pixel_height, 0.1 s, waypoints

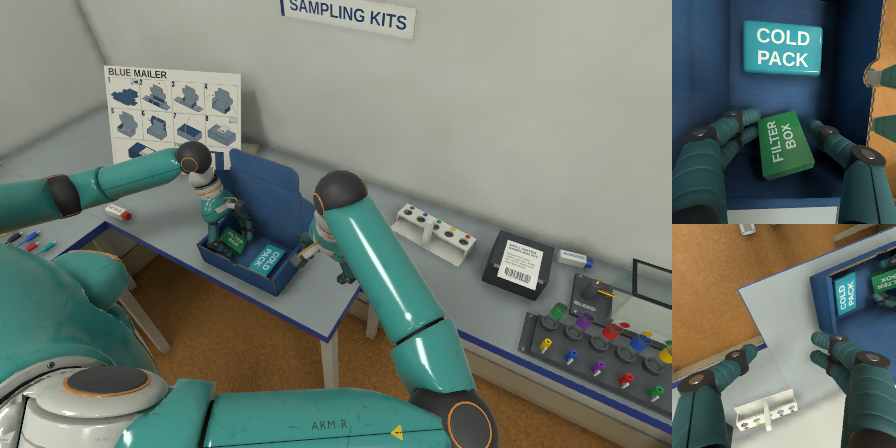R -23 566 436, -11 96 25, -68 -25 69, 59, tips 0 -39 145, 12 38 147, -12 37 146. L -254 693 597, 23 95 -20, -48 -7 -88, 52, tips 0 34 145, 12 -33 147, -12 -37 147. Base. Camera 724, -1 72 69, 100 1 0

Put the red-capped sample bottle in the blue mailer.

R327262157500500499501t500500500i500500500m500500500 L224222088500500499498i500500499m500504500 B500499500
